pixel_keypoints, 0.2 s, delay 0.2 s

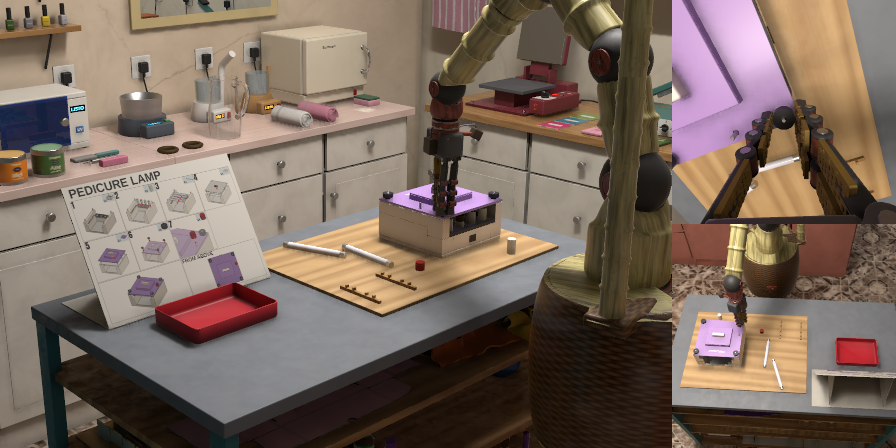R 246 -45 2376, -2 95 32, 38 30 -87, 25. Base. Camera 844, 0 -95 -31

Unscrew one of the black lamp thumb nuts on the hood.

R607397499597470493613471506 B500500500
